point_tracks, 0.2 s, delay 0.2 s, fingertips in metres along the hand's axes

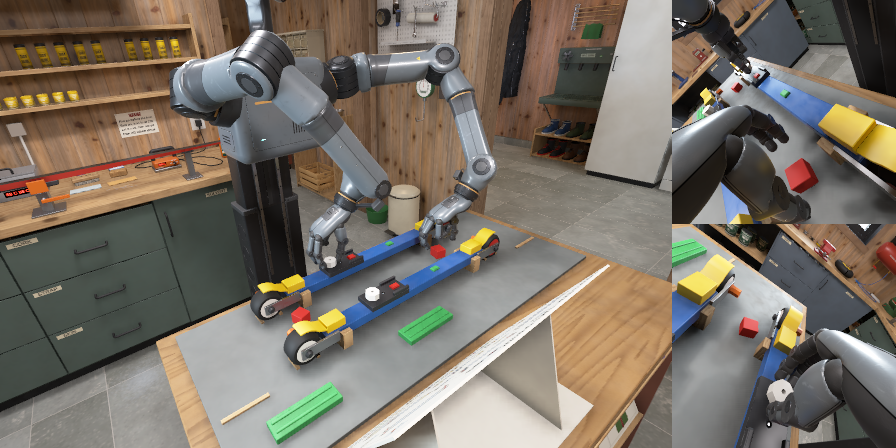R -15 89 902, 7 89 45, -91 24 -34, 26, tips 17 25 124, 25 68 125, 6 67 125, -13 40 67. L 291 44 1009, 6 89 45, 94 -21 28, 73, tips 17 -2 124, 28 -91 125, 6 -92 125, -13 -40 66. Base. Camera 576, -6 -89 -45
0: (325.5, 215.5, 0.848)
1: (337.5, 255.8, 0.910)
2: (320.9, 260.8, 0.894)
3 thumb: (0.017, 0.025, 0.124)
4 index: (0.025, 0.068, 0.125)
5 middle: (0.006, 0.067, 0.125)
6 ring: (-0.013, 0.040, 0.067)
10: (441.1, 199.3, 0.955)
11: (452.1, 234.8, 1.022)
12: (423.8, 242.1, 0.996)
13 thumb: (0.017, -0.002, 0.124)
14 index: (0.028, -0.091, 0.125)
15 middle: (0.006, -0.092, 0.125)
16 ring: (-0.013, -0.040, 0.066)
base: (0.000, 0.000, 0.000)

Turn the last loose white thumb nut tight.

0: (325.5, 215.8, 0.849)
1: (334.1, 259.2, 0.899)
2: (324.0, 258.2, 0.906)
3 thumb: (0.021, 0.063, 0.108)
4 index: (0.023, 0.047, 0.118)
5 middle: (0.006, 0.048, 0.117)
6 ring: (-0.013, 0.040, 0.062)
10: (441.3, 199.4, 0.955)
11: (452.2, 234.9, 1.022)
12: (423.9, 242.2, 0.996)
14 index: (0.027, -0.092, 0.124)
15 middle: (0.006, -0.092, 0.124)
16 ring: (-0.013, -0.040, 0.067)
